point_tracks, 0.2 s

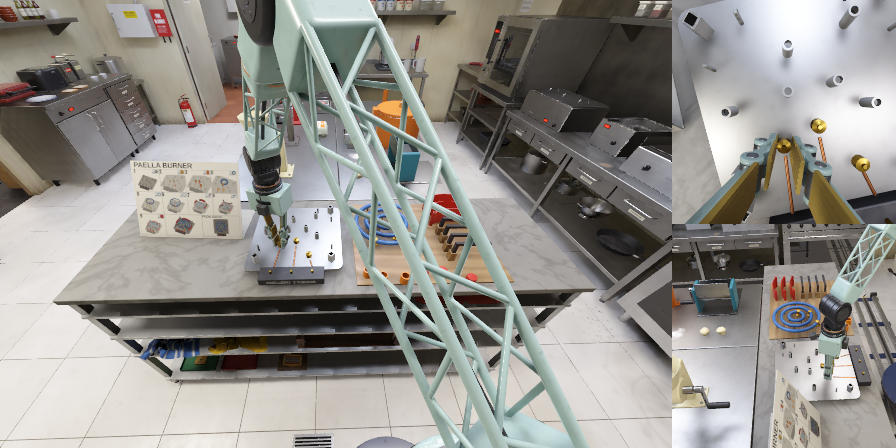R -211 62 942, 0 74 67, 94 22 -25, 21. Camera 726, 0 -75 -67
0: (273.6, 215.2, 0.862)
1: (274.0, 238.3, 0.947)
2: (283.7, 240.9, 0.937)

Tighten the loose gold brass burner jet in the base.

0: (273.7, 215.0, 0.862)
1: (277.3, 238.2, 0.947)
2: (280.7, 240.7, 0.937)
